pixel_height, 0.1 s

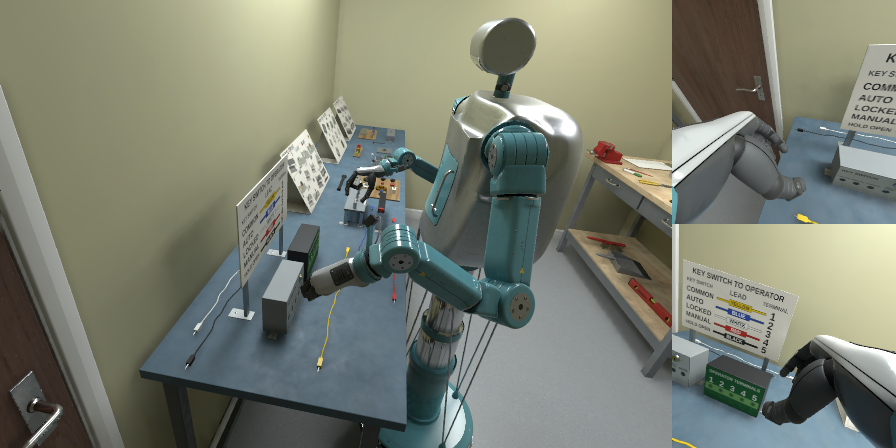R 109 524 1187, -35 85 -39, -93 -29 22, 28, tips 15 16 124, 16 74 125, 6 44 74. L 4 501 621, -20 82 54, 88 -9 46, 28, tips 15 -16 124, 16 -74 125, 6 -44 74. Base. Camera 770, 4 48 88, 100 -8 0

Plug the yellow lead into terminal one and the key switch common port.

R353201219514501494487t500509500i500490500m500500500 L319297241483509500487t500491500i500510500m500500501 B500500500
